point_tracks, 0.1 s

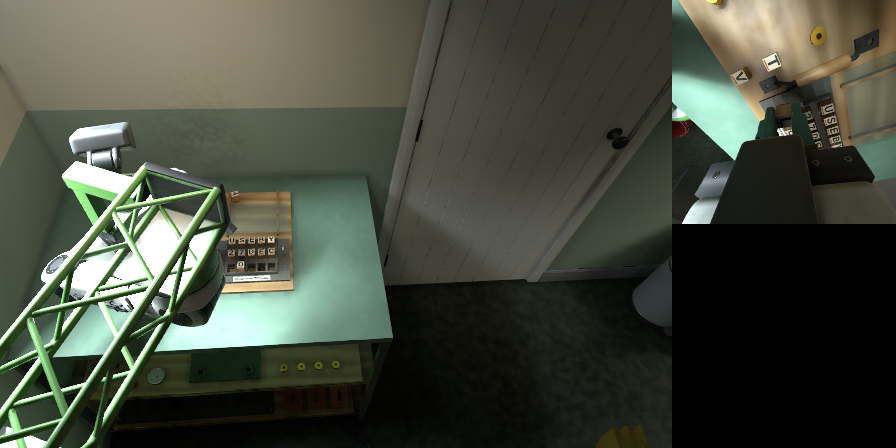R -369 68 1373, -6 61 79, 13 -78 61, 23. Base. Camera 1266, 6 -61 -79
0: (200.1, 221.2, 1.278)
1: (204.5, 252.7, 1.360)
2: (208.9, 240.6, 1.386)
base: (0.000, 0.000, 0.000)

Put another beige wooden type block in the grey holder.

0: (215.6, 227.0, 1.280)
1: (220.8, 254.9, 1.368)
2: (221.4, 249.1, 1.381)
